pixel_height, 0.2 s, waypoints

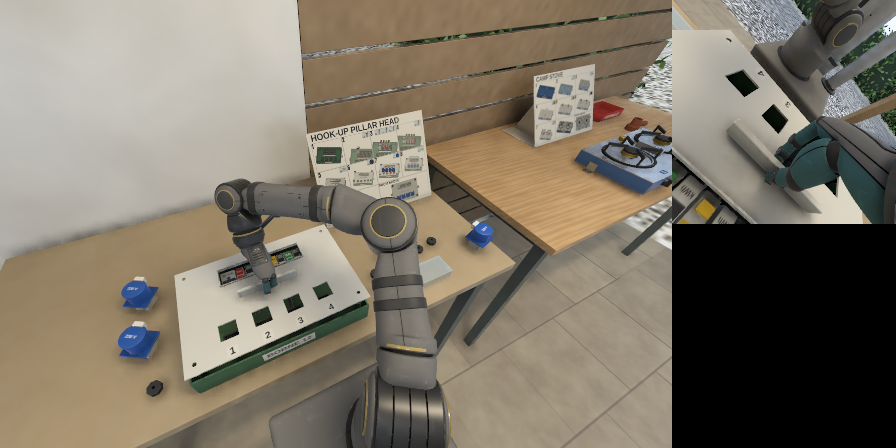R -154 556 369, -6 99 8, 43 10 -90, 3, tips 12 27 106, 18 43 105, 3 43 104. Base. Camera 662, 0 70 71, 100 0 0

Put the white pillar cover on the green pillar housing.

R269284101500500500497t500514496i499492496m501495497 B500500500
